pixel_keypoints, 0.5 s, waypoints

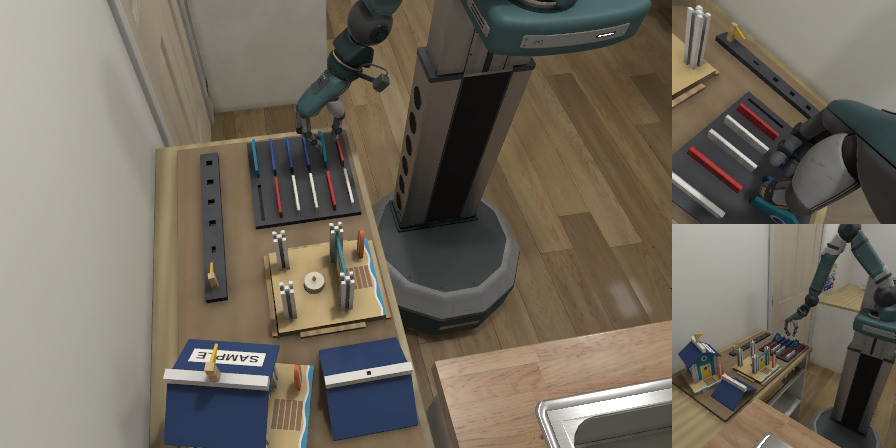R -21 -168 1006, 14 62 77, -97 25 -2, 17, tips 15 31 124, 21 62 125, 4 62 125. Base. Camera 1741, 1 -56 -83

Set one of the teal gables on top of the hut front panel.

R480289567492357564478361563t500500500i500500500m500500500 B500500500
